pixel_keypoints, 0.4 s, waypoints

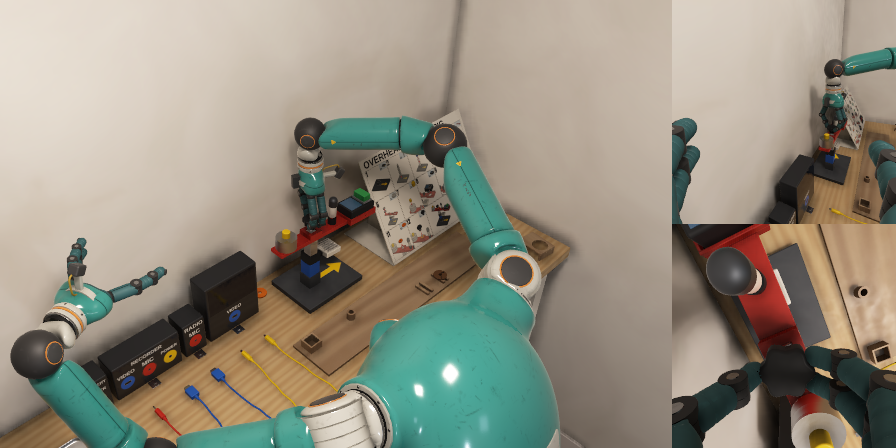R -61 -16 1735, -2 79 61, 41 57 -72, 29, tips 0 -23 145, 12 23 146, -12 23 147. L -375 65 1236, 27 -54 80, 95 27 -13, 126, tips 0 75 145, 12 -74 147, -12 -74 147. Base. Camera 1297, 2 -78 -62

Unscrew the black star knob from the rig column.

R473428499466488491480491508t500528487i500477492m500476491 L245620500 B500500500
